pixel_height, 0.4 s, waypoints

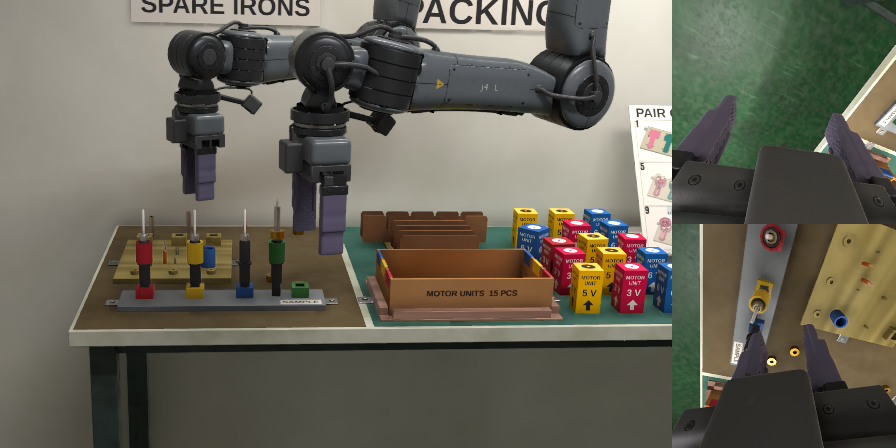R -205 354 1445, 0 100 0, -53 0 85, 39. L -14 322 1113, 0 100 0, -33 0 94, 94. Base. Camera 528, 1 27 96, 100 -3 0

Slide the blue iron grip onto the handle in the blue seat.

R205218101500445500500 L316231205
